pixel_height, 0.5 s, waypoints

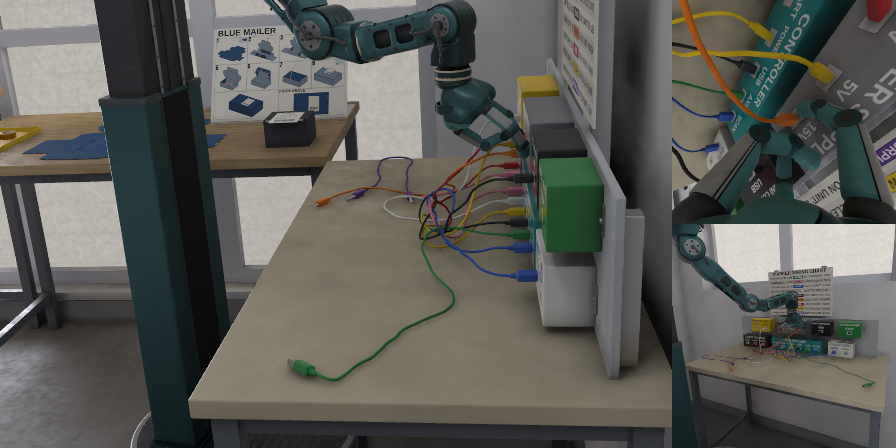R 271 387 1410, 65 75 -6, 75 -66 -7, 39, tips 0 29 105, 23 13 152, -23 13 152. Base. Camera 554, -2 33 94, 100 7 0

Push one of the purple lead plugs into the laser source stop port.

R503144181500501501499t500500501i499499500m501500500 B500500500
